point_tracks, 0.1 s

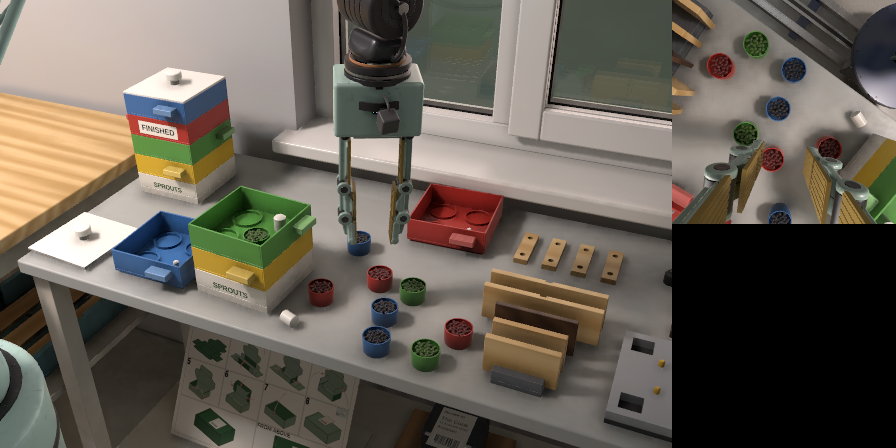R 56 2 1136, 0 85 52, -100 1 -2, 50. Base. Camera 739, -3 -85 -52
0: (374.2, 152.6, 1.073)
1: (395.4, 224.1, 1.136)
2: (349.0, 224.7, 1.135)
base: (0.000, 0.000, 0.000)

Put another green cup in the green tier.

0: (403.1, 179.4, 1.088)
1: (425.0, 249.0, 1.148)
2: (379.0, 248.8, 1.153)
